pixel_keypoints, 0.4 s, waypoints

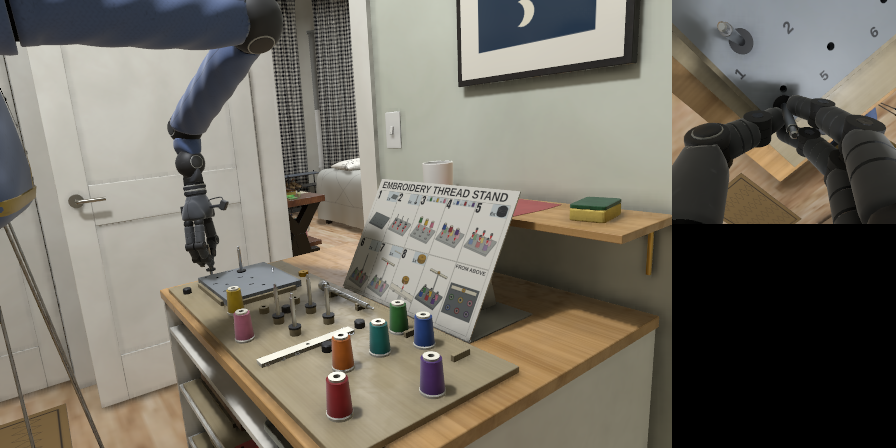R -352 97 1282, 14 98 10, -21 13 -97, 0, tips 0 -10 176, 15 12 178, -15 3 176. Camera 422, -8 -97 -21

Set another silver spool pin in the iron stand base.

R367488499t500508496i500492497m500497499
